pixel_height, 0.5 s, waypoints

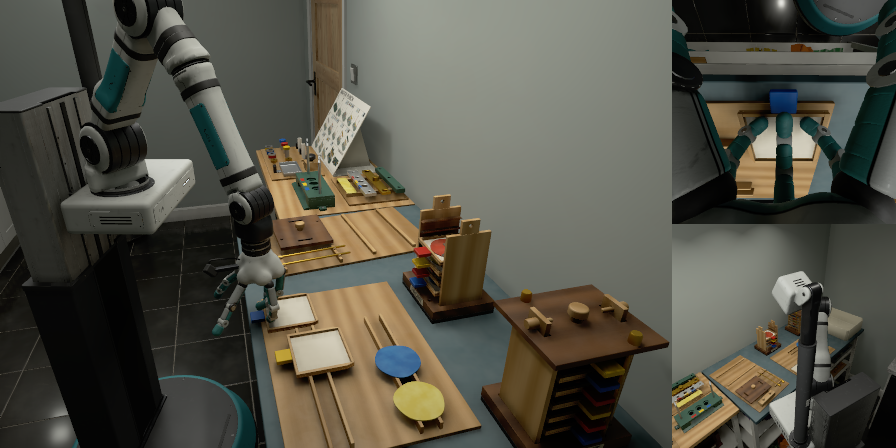R -163 619 847, 3 100 0, 64 -2 77, 93, tips 0 -124 123, 111 -36 130, 17 23 146, 6 -8 130, -27 -9 147. Base. Camera 647, 0 44 90, 100 1 0

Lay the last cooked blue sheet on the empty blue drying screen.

R256299055500500501501t500500500i500500500m500500500r500500500l500500500 B500500500
